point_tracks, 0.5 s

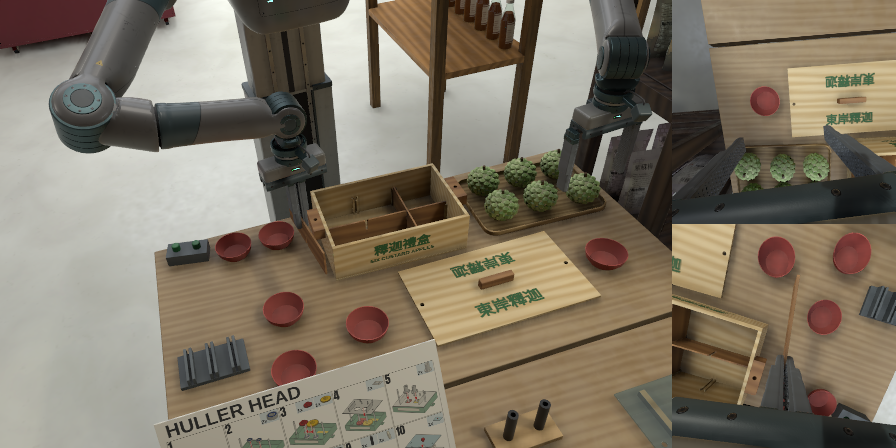R -76 -7 1226, 8 75 65, -91 33 -26, 3. L 530 -102 1182, 8 75 66, -93 29 -22, 128. Base. Camera 1692, -8 -75 -66
0: (292.6, 174.6, 1.148)
1: (304.8, 217.8, 1.229)
2: (295.0, 221.3, 1.223)
10: (603.7, 124.0, 1.103)
11: (560.2, 183.7, 1.166)
12: (619.7, 164.2, 1.198)
base: (0.000, 0.000, 0.000)

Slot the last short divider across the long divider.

0: (339.3, 145.4, 1.220)
1: (347.2, 187.9, 1.303)
2: (339.5, 190.9, 1.296)
10: (603.9, 124.0, 1.103)
11: (560.4, 183.7, 1.166)
12: (619.8, 164.3, 1.198)
